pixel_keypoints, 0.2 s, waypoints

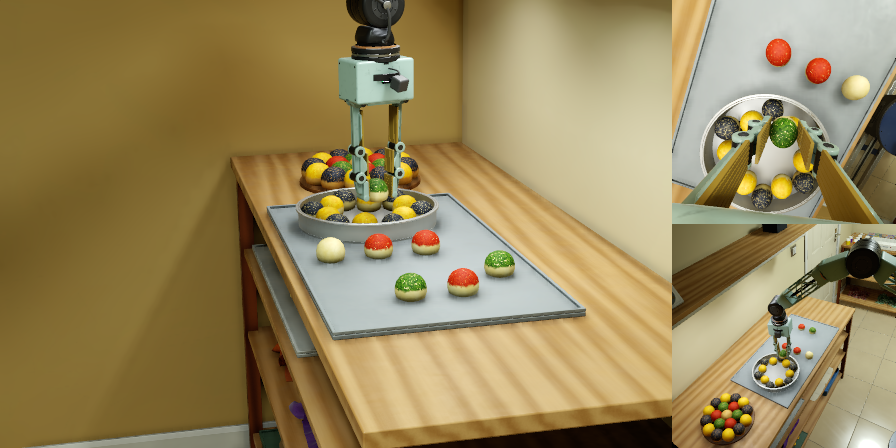R 77 -73 2115, 2 96 27, -90 13 -42, 45. Base. Camera 630, -2 -96 -28

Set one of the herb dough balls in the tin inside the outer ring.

R536343521551432520523438522 B500500500
